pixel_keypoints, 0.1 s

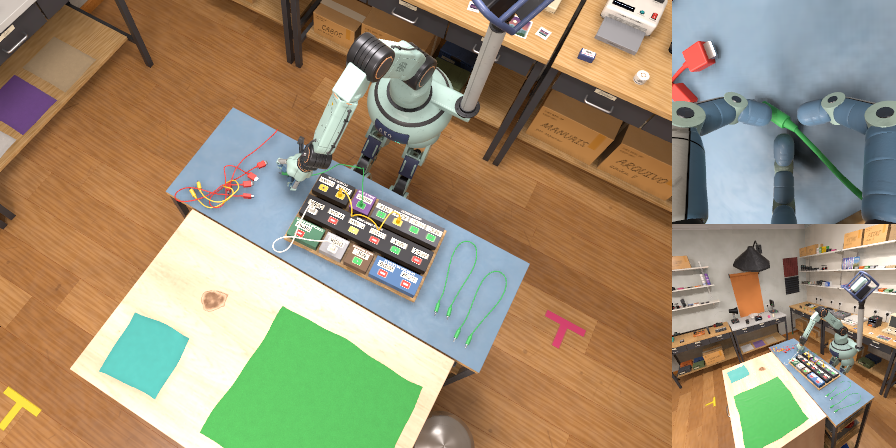R -166 -177 1818, -43 13 89, 78 54 30, 24, tips 0 -20 133, 18 10 133, -18 10 132. Base. Camera 1626, 2 -38 -92

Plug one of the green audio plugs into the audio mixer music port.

R465414506446418504458432506t500499500i500500500m500500500 B500500500
